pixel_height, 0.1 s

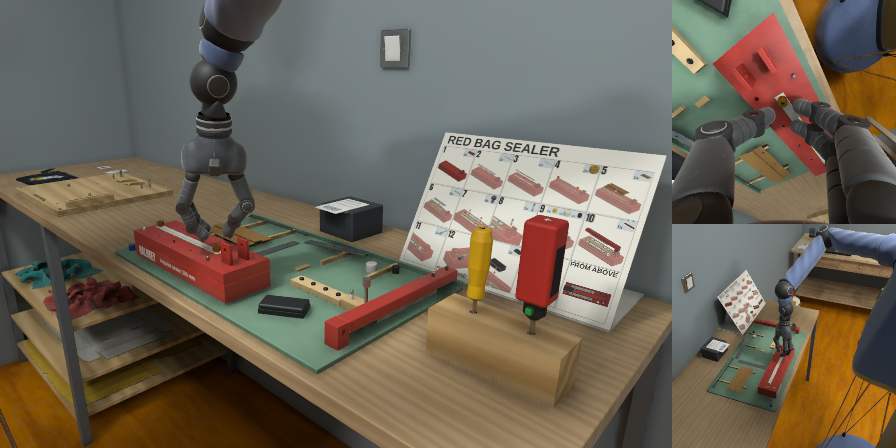R -224 287 891, -9 99 12, -98 -7 -17, 20, tips 0 -22 177, 15 21 178, -15 20 178. Camera 406, 0 30 95, 100 0 0

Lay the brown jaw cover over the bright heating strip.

R215226118500500500498t500502500i500498500m500498500
